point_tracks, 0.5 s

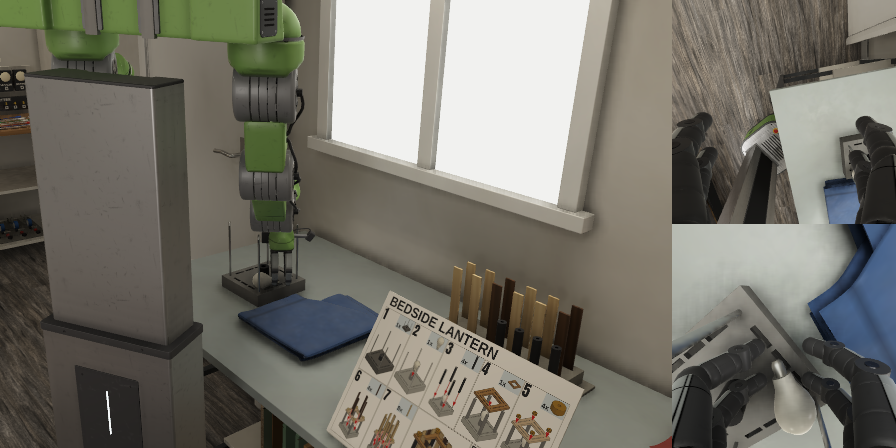R -153 147 1824, -4 94 34, 12 34 -93, 34, tips 18 -25 147, 18 25 147, -18 25 147, -18 -25 147. L -591 -169 1829, -3 94 34, 87 -14 47, 126, tips 18 74 147, 18 -74 147, -18 -74 147, -18 74 147. Base. Camera 826, 4 -94 -34
0: (280.5, 235.6, 1.784)
1: (279.3, 272.1, 1.849)
2: (280.2, 280.2, 1.799)
3: (0.018, -0.025, 0.147)
4: (0.018, 0.025, 0.147)
5: (-0.018, 0.025, 0.147)
6: (-0.018, -0.025, 0.147)
10: (118.8, 119.0, 1.789)
11: (148.7, 159.5, 1.863)
12: (94.8, 164.5, 1.795)
13: (0.018, 0.074, 0.147)
14: (0.018, -0.074, 0.147)
15: (-0.018, -0.074, 0.147)
16: (-0.018, 0.074, 0.147)
base: (0.000, 0.000, 0.000)

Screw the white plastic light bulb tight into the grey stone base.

0: (281.7, 239.9, 1.780)
1: (280.9, 276.2, 1.846)
2: (281.8, 284.5, 1.796)
10: (118.9, 119.2, 1.789)
11: (148.7, 159.7, 1.863)
12: (94.8, 164.7, 1.795)
